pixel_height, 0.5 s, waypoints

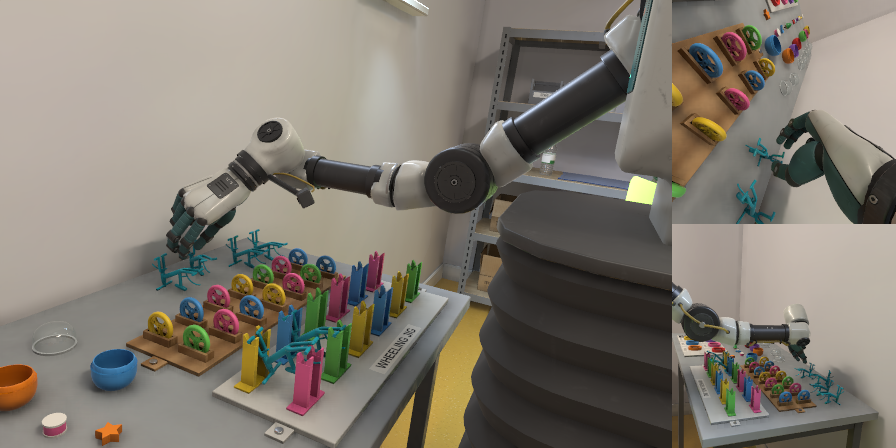R -214 278 796, -46 86 24, -47 0 -88, 26, tips 15 26 124, 24 67 125, 6 67 125, -10 40 66, -22 39 60. Base. Camera 359, 3 26 96, 100 -10 0

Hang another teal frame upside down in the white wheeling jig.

R181270035500501499489t500506500i500494500m500493500r500500499l500500500 B500500500
